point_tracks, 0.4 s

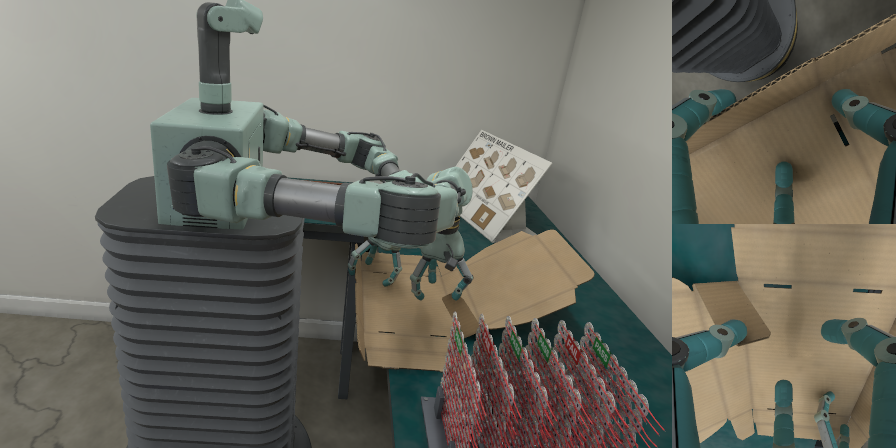R 222 143 1091, -2 90 44, -87 -23 43, 70, tips 0 -43 145, 38 22 145, -37 21 146. L 89 122 1295, -34 84 42, 3 -43 90, 90, tips 0 53 147, 46 -26 146, -45 -26 146. Base. Camera 661, 7 -91 -41
0: (441.3, 239.7, 1.038)
1: (455.3, 293.6, 1.071)
2: (416.0, 282.1, 1.110)
3: (0.000, -0.043, 0.145)
4: (0.038, 0.022, 0.145)
5: (-0.037, 0.021, 0.146)
10: (386.5, 231.5, 1.244)
11: (368.3, 259.2, 1.344)
12: (369.4, 280.9, 1.245)
13: (0.000, 0.053, 0.147)
14: (0.046, -0.026, 0.146)
15: (-0.045, -0.026, 0.146)
base: (0.000, 0.000, 0.000)

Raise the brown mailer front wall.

0: (407.1, 243.2, 1.038)
1: (422.6, 297.4, 1.069)
2: (385.2, 284.9, 1.113)
4: (0.037, 0.022, 0.145)
5: (-0.037, 0.022, 0.146)
10: (387.0, 234.3, 1.247)
11: (367.9, 259.8, 1.353)
12: (368.9, 284.7, 1.242)
14: (0.045, -0.025, 0.147)
15: (-0.064, -0.038, 0.145)
